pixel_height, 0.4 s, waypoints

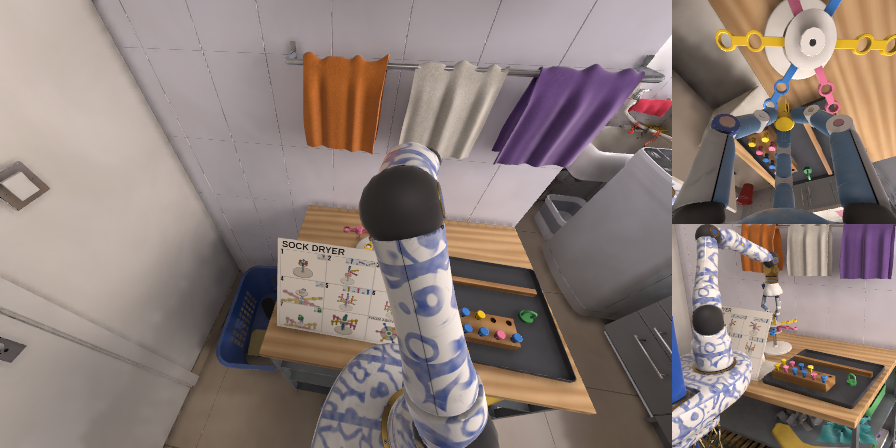R 200 576 479, 0 100 0, 92 1 38, 19, tips 0 -17 146, 15 9 146, -15 8 146. Base. Camera 798, 0 74 67, 100 0 0

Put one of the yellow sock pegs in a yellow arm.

R372230215500499501485t500509496i488493494m512493494
